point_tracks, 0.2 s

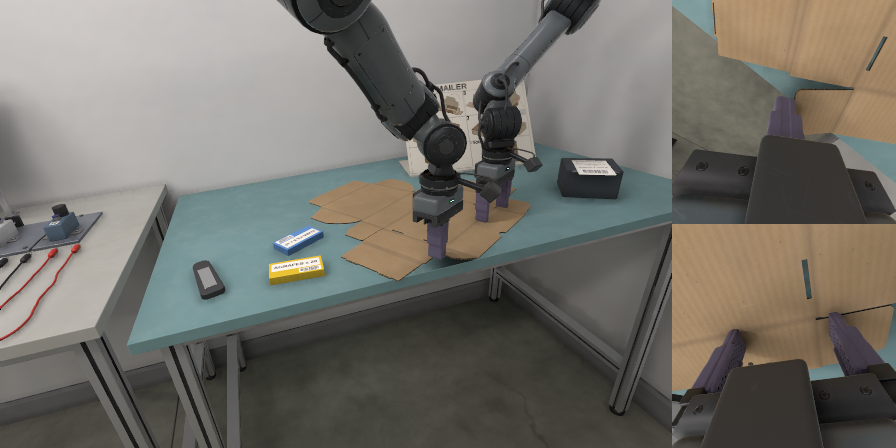R 385 -37 905, 9 90 43, 72 -36 59, 94. L 193 51 703, 8 91 41, 70 -35 63, 0. Base. Camera 408, -10 -90 -43
0: (496.0, 160.9, 0.854)
1: (480.0, 216.2, 0.872)
2: (502.0, 200.7, 0.939)
10: (438.0, 190.6, 0.654)
11: (438.8, 247.7, 0.710)
12: (433.3, 251.9, 0.697)
base: (0.000, 0.000, 0.000)

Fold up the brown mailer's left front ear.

0: (496.5, 164.1, 0.857)
1: (480.7, 219.2, 0.875)
2: (502.6, 203.5, 0.942)
10: (443.4, 176.9, 0.656)
11: (444.3, 234.4, 0.713)
12: (438.9, 238.4, 0.701)
